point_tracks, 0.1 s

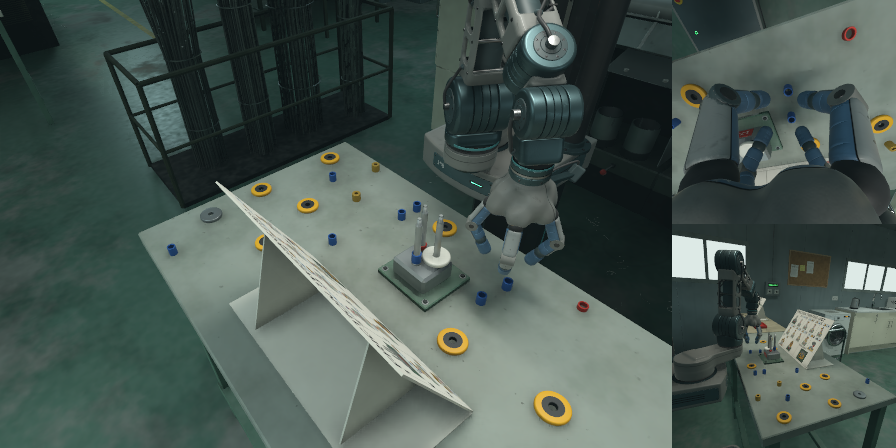R 298 47 773, 6 75 65, -40 62 -68, 55, tips 0 -37 157, 37 0 157, 0 37 157, -37 0 157. Base. Camera 1503, -6 -76 -65
0: (522.3, 194.8, 0.695)
1: (510.2, 236.1, 0.799)
2: (504.0, 264.8, 0.748)
3: (0.000, -0.037, 0.157)
4: (0.037, 0.000, 0.157)
5: (0.000, 0.037, 0.157)
6: (-0.037, 0.000, 0.157)
base: (0.000, 0.000, 0.000)

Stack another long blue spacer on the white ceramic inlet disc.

0: (524.9, 214.0, 0.718)
1: (513.2, 252.2, 0.821)
2: (507.6, 280.9, 0.770)
4: (0.036, 0.000, 0.157)
